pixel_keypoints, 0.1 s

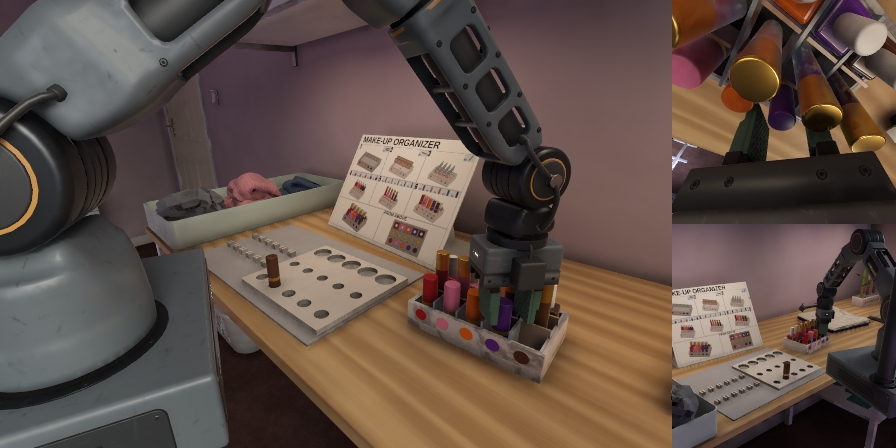R 234 117 472, 5 94 33, 100 -5 -2, 38. Base. Camera 358, -5 -94 -33

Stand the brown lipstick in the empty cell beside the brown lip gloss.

R678502499647625499689622499 B500500500
